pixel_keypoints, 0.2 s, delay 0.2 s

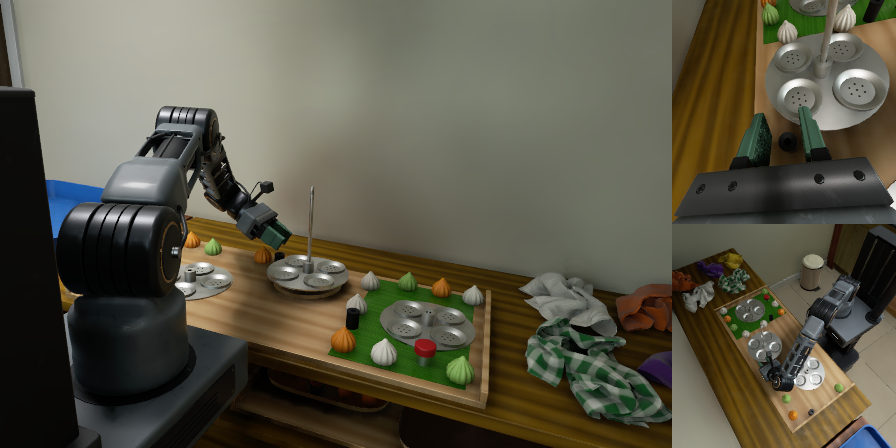R -136 37 1111, 79 61 -9, -31 27 -91, 34. Base. Camera 466, 7 -95 -30

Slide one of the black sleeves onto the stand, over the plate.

R408482504449521504440531504 B500500500
